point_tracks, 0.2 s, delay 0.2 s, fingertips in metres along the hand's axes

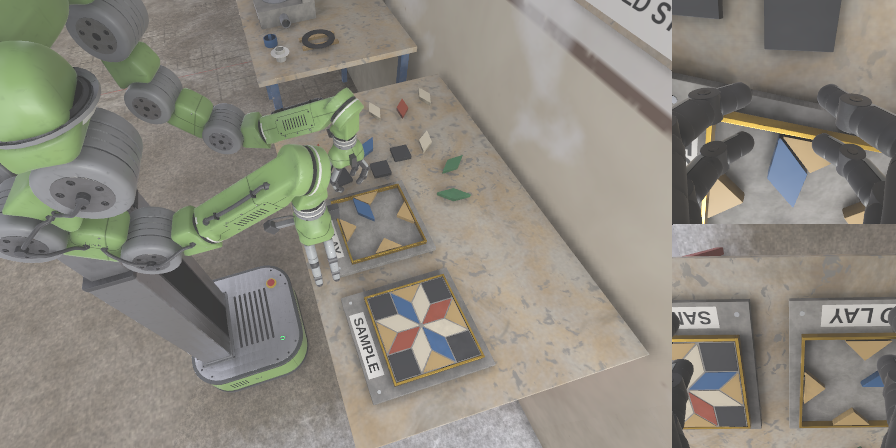R -38 53 778, 6 55 83, -28 -79 54, 126, tips 18 -74 147, 18 74 147, -18 74 147, -18 -74 147. L 32 -127 1039, 6 55 83, 88 -42 21, 40, tips 19 28 147, 18 -28 146, -18 -28 147, -18 28 146. Base. Camera 867, -6 -55 -83
0: (310.9, 216.4, 0.678)
1: (326.5, 277.1, 0.739)
2: (309.1, 221.1, 0.818)
3 thumb: (0.018, -0.074, 0.147)
4 index: (0.018, 0.074, 0.147)
5 middle: (-0.018, 0.074, 0.147)
6 ring: (-0.018, -0.074, 0.147)
10: (344.5, 149.3, 0.939)
11: (355.2, 175.1, 1.045)
12: (336.9, 183.3, 1.033)
13 thumb: (0.019, 0.028, 0.147)
14 index: (0.018, -0.028, 0.146)
15 middle: (-0.018, -0.028, 0.147)
16 ring: (-0.018, 0.028, 0.146)
base: (0.000, 0.000, 0.000)

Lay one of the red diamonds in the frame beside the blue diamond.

0: (310.7, 216.3, 0.678)
1: (326.4, 277.0, 0.739)
2: (309.0, 221.0, 0.818)
10: (340.8, 145.0, 0.947)
11: (352.0, 171.4, 1.053)
12: (333.3, 178.7, 1.042)
15 middle: (-0.018, -0.029, 0.146)
